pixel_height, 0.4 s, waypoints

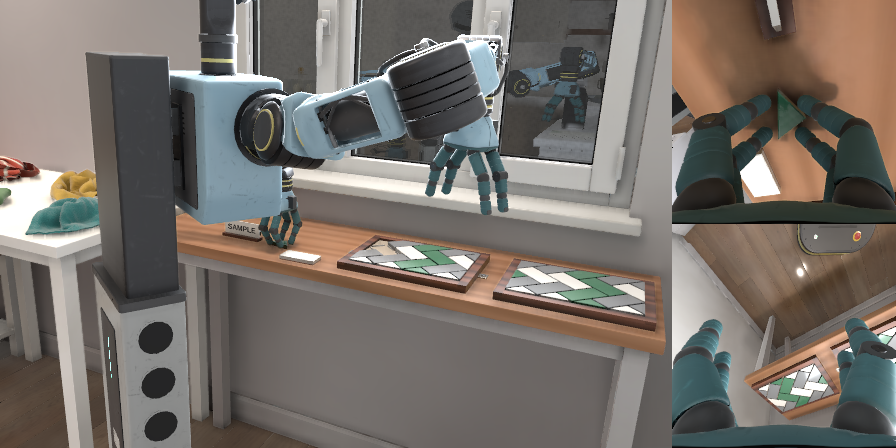R 220 231 969, 0 100 0, -53 0 85, 112, tips 19 -66 131, 19 66 131, -19 66 131, -19 -66 131. L -129 486 1493, 0 100 0, 63 0 78, 24, tips 19 20 131, 19 -20 131, -19 -20 131, -19 20 131. Base. Camera 506, 1 28 96, 100 -3 0

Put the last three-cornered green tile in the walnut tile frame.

R464195275t500500500i500500500m500500500r500500500 L280241015500500500492t500494500i500506500m500506500r500494500
